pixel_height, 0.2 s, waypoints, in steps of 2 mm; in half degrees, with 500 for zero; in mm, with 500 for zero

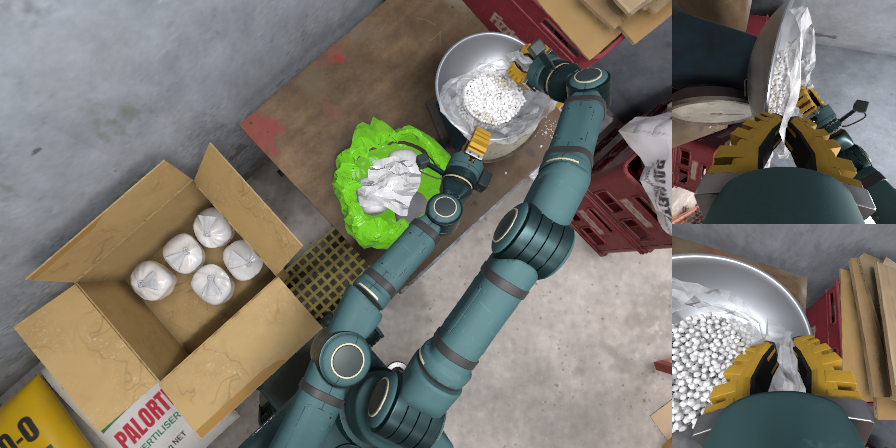R 394 958 447, -32 71 63, 56 -40 73, 15. L 298 963 280, 46 23 86, 11 -97 20, 1. Camera 1867, 0 99 10, 100 0 0

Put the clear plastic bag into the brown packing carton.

R521061455500500500493 L477137452500500500504
